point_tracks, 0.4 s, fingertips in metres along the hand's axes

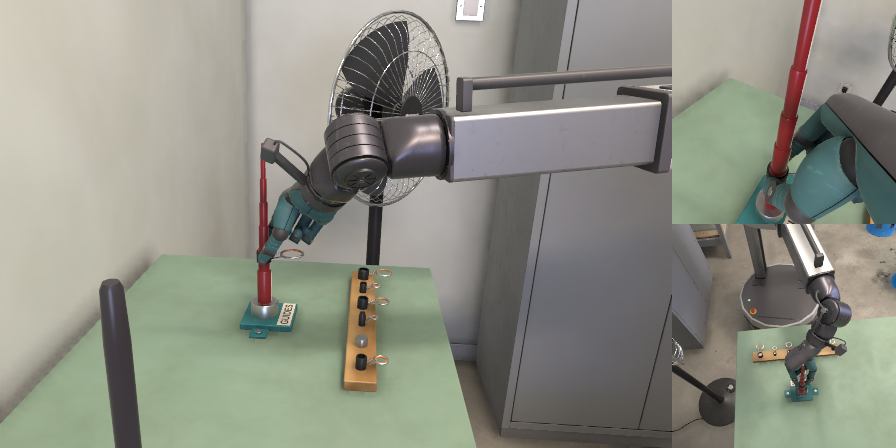R -100 39 793, -52 82 24, -6 -31 95, 0, tips 15 33 121, 16 63 122, 7 32 70, -8 29 65, -16 31 56. Camera 404, 3 -95 -32
0: (307.4, 179.7, 0.764)
1: (264.5, 252.6, 0.783)
2: (265.4, 247.6, 0.802)
3 thumb: (0.015, 0.033, 0.121)
4 index: (0.016, 0.063, 0.122)
5 middle: (0.007, 0.032, 0.070)
6 ring: (-0.008, 0.029, 0.065)
7 little: (-0.016, 0.031, 0.056)

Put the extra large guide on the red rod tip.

0: (307.1, 188.5, 0.766)
1: (264.1, 260.5, 0.787)
2: (265.4, 255.2, 0.806)
3 thumb: (0.017, 0.047, 0.116)
4 index: (0.017, 0.050, 0.119)
6 ring: (-0.008, 0.029, 0.064)
7 little: (-0.016, 0.031, 0.058)
